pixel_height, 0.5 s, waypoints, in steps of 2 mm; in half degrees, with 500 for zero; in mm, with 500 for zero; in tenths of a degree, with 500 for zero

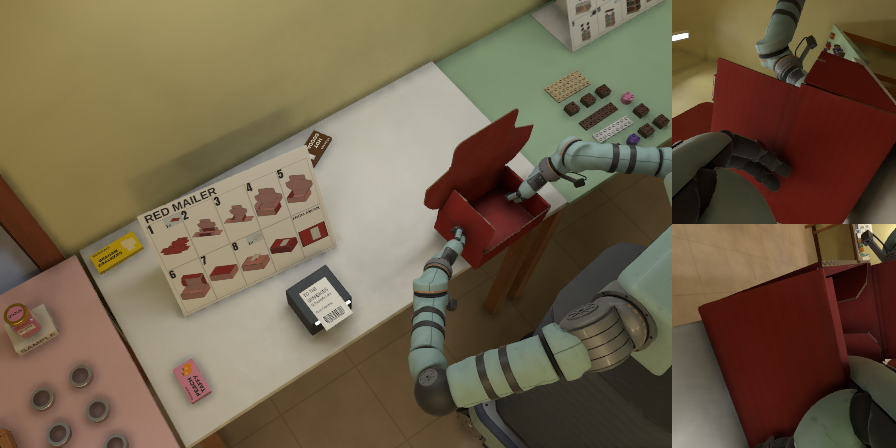R 450 1602 981, -31 89 34, -73 0 -69, 7, tips 11 26 106, 17 43 100, 4 48 102. L 252 1542 799, -5 77 63, -62 47 -62, 59, tips 13 -4 105, 19 -77 105, 3 -75 105. Base. Camera 2404, -1 87 49, 100 1 0

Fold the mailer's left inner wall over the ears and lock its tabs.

R512195401500501502493t506541479i500496498m500499500 L443250421503500496508t500500500i504483497m500500500 B499500500
